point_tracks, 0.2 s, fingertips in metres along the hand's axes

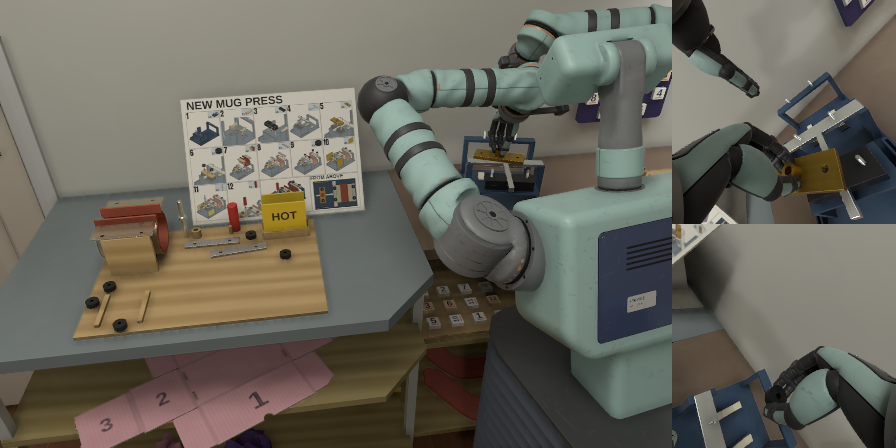R 377 -285 1232, 3 84 54, -29 -51 81, 17, tips 12 23 104, 17 53 106, 3 52 105. L 366 -165 1170, 3 84 55, 16 54 -83, 12, tips 11 -28 104, 18 -53 105, 3 -52 105. Base. Camera 688, -3 -84 -54
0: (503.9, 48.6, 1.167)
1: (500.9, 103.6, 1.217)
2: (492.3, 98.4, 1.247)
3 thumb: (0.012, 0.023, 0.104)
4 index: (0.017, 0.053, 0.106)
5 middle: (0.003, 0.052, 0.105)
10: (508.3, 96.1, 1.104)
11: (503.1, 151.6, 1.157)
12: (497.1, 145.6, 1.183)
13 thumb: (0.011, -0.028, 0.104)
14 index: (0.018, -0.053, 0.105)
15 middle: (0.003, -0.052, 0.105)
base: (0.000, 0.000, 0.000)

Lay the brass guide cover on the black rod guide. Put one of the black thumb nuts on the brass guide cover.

0: (504.6, 48.7, 1.168)
1: (499.9, 102.5, 1.224)
2: (494.7, 99.4, 1.243)
3 thumb: (0.014, 0.038, 0.100)
4 index: (0.017, 0.042, 0.102)
5 middle: (0.003, 0.048, 0.104)
10: (520.4, 103.2, 1.111)
11: (514.1, 156.6, 1.169)
12: (509.0, 152.8, 1.185)
13 thumb: (0.013, -0.041, 0.100)
14 index: (0.017, -0.044, 0.102)
15 middle: (0.004, -0.047, 0.103)
